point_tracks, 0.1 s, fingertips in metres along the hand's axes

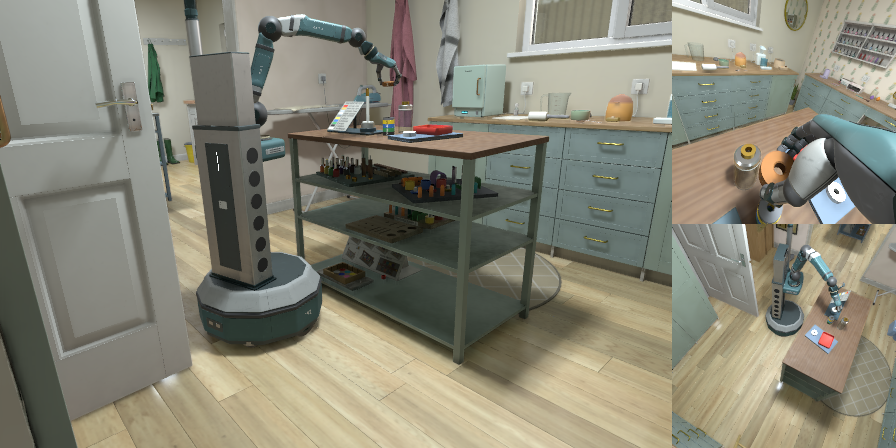R 234 -628 1936, 18 72 67, 94 8 -34, 47, tips 16 13 125, 22 74 126, 4 75 125. Base. Camera 1050, -4 -95 -30
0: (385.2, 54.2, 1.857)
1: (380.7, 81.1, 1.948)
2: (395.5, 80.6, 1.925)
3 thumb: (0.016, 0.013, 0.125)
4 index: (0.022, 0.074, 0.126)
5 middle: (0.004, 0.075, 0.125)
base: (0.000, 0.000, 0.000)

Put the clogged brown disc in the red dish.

0: (395.2, 57.1, 1.823)
1: (392.9, 84.3, 1.912)
2: (404.6, 83.8, 1.891)
3 thumb: (0.017, 0.030, 0.122)
4 index: (0.021, 0.062, 0.123)
5 middle: (0.004, 0.069, 0.124)
